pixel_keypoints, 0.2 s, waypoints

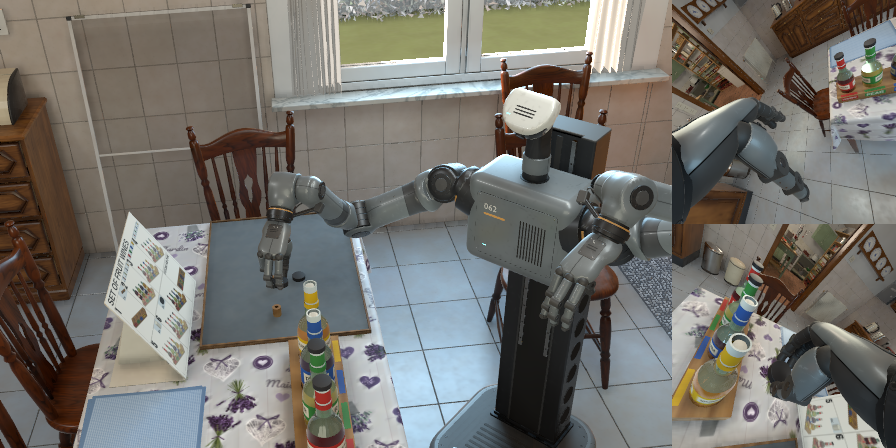R -134 132 1793, 1 90 43, -28 42 -87, 31, tips 16 21 123, 26 69 125, 6 69 124, -14 43 56. L 429 142 1367, 3 85 52, 78 -35 52, 96, tips 17 13 122, 29 -106 123, 6 -107 125, -18 -107 121. Base. Camera 1321, -4 -85 -53

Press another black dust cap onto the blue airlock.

R451517469455582465451593471t502519495i499489497m500492497r500499500 L741533500751596500712634500 B500500500
